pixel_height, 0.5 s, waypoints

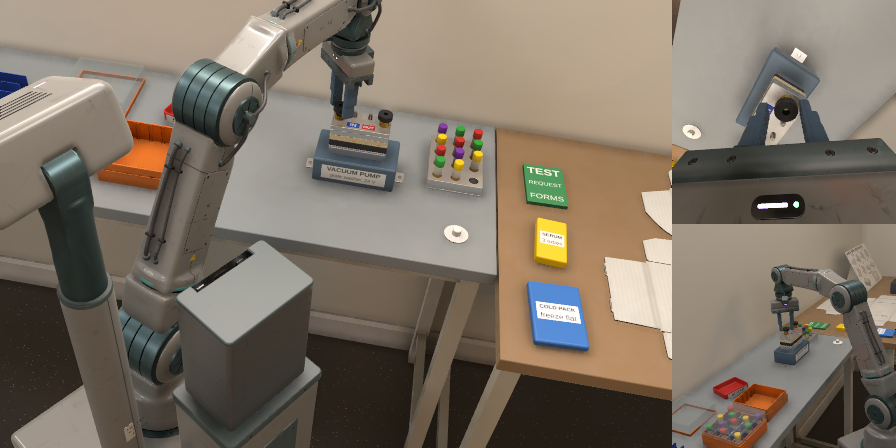R 81 778 1093, 0 100 -1, -46 1 89, 35. Base. Camera 931, 6 70 71, 100 -9 0

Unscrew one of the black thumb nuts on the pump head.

R341104153500632499498 B500500500
